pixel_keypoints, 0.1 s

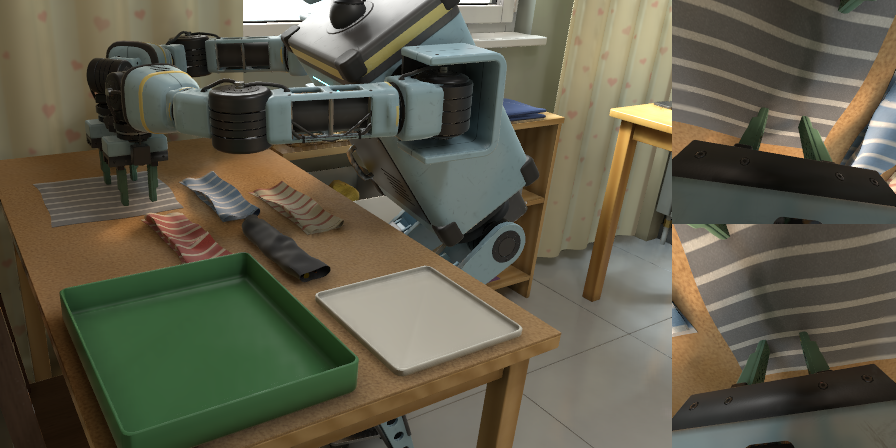R -452 -100 1404, -3 92 39, -85 17 -49, 43. L -384 -53 1304, -4 92 39, 85 -17 49, 44. Base. Camera 506, 5 -92 -40

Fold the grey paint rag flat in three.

R280347501300427501270434501 L299372501 B500500500
